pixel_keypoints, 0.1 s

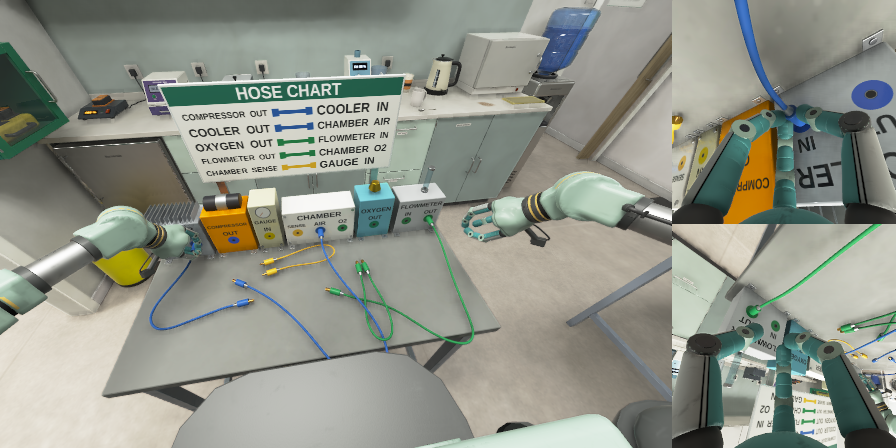R 357 7 641, -37 24 90, -87 25 -43, 18, tips 0 -34 146, 8 4 147, -7 4 147. L -423 74 725, 9 28 96, -99 13 5, 6, tips 0 23 145, 4 -3 147, -5 -1 147. Base. Camera 1484, 0 -71 -70

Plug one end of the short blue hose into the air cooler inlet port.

R678484501635501498628504503t500499500i499500500m500500500 L331522500355537501366534500t500514499i501499499m499497499 B500500500
